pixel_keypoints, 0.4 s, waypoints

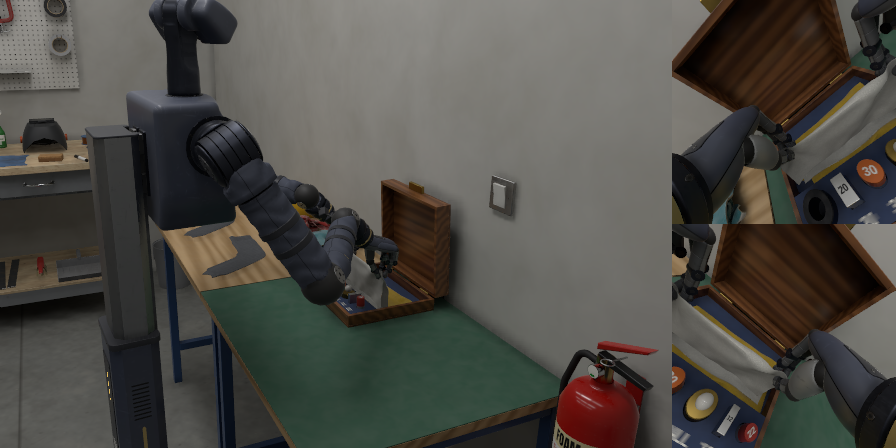R 129 133 1742, 14 91 40, 83 -32 46, 1, tips 15 32 124, 23 48 125, 6 47 124, -10 41 59, -22 40 54. L 48 80 1905, 15 92 35, -95 24 -22, 0, tips 15 -36 126, 24 -49 125, 7 -51 126, -10 -42 59, -22 -41 53. Camera 1607, 1 -95 -31

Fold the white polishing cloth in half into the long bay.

R541513500543572501547570499t500505499i499498500m501498499r500499500l501499501 L509483500512539500518537500t501488497i498505498m499503498r500500500l500500500
